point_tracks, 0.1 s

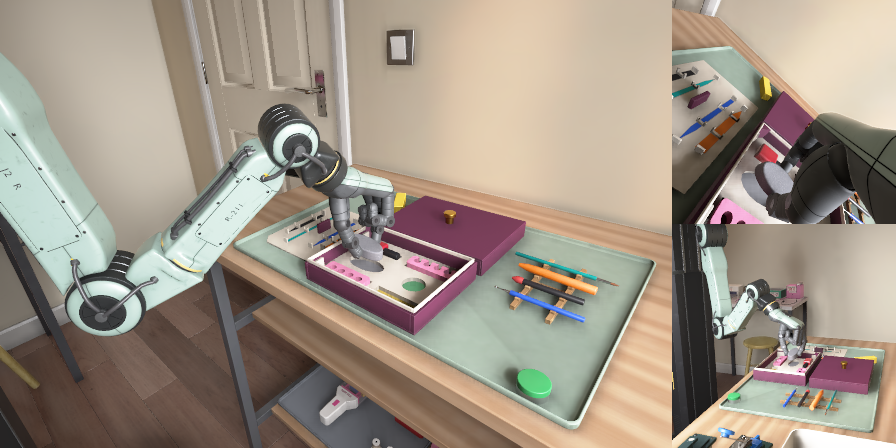R 54 31 731, 20 89 41, 70 -42 57, 18, tips 19 30 149, 20 81 150, 8 54 76, -14 52 68. Camera 422, -7 -89 -45
0: (353.5, 177.5, 0.682)
1: (358.3, 245.4, 0.721)
2: (372.4, 236.0, 0.742)
3: (0.019, 0.030, 0.149)
4: (0.020, 0.081, 0.150)
5: (0.008, 0.054, 0.076)
6: (-0.014, 0.052, 0.068)

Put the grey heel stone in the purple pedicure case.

0: (354.0, 185.4, 0.689)
1: (361.5, 250.4, 0.731)
2: (369.9, 244.7, 0.744)
3: (0.020, 0.038, 0.147)
4: (0.021, 0.073, 0.148)
